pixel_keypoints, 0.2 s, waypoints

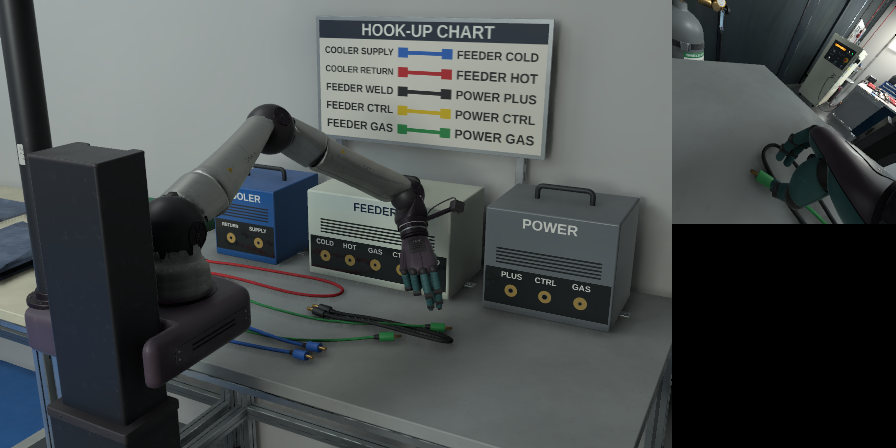R 204 160 1614, 20 95 23, -5 25 -97, 26, tips 15 26 125, 24 67 125, 6 67 125, -10 40 66, -21 39 59. Base. Camera 1547, -2 -95 -31

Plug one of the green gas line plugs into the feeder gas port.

R587534502596610503597622499t500500500i500500500m500500500r500500499l501500499 B499500500
